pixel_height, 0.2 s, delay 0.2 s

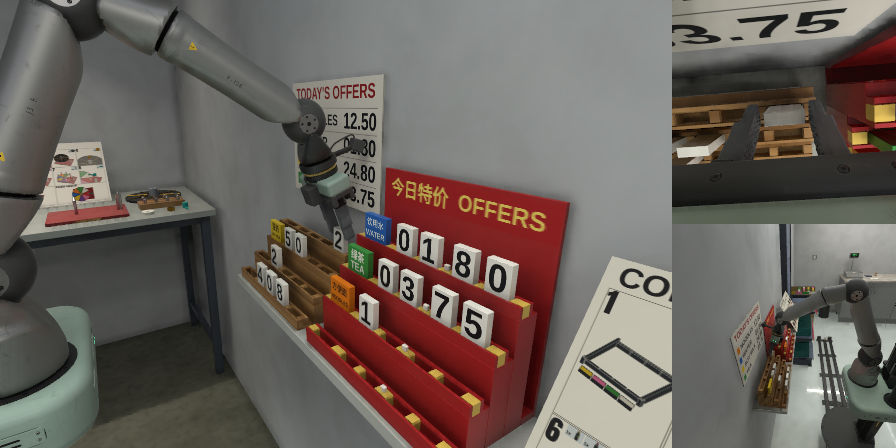R 9 236 761, 29 94 18, 53 0 -85, 44. Base. Camera 408, 0 28 96, 100 0 0

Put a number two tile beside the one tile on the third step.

R340232165500500500482 B500500500
